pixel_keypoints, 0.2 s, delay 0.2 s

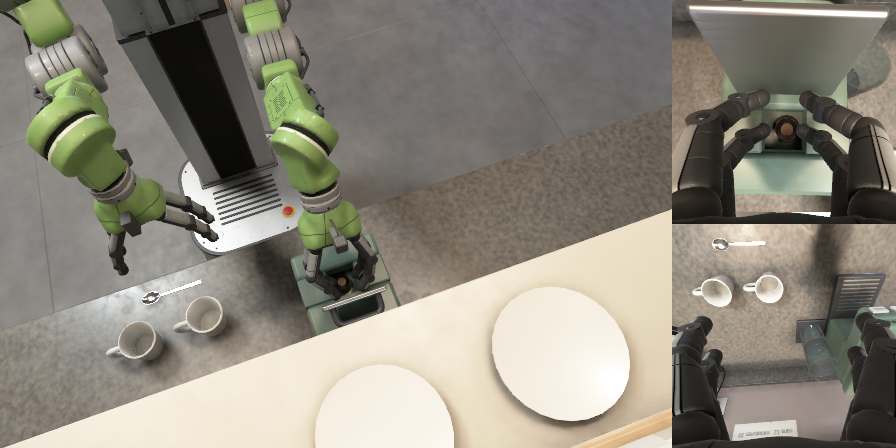R -269 29 840, 17 53 83, 94 -35 3, 126, tips 18 -74 147, 18 74 147, -18 74 147, -18 -74 147. L 15 93 863, 23 83 51, -95 32 -8, 26, tips 18 21 146, 18 -21 146, -18 -21 147, -18 21 147. Camera 1088, -6 -41 -91

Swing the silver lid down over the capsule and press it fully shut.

R292462500t500500500i500499500m500500500r500500500 L489474461495577462519565462t500496500i500505500m500505500r500495500
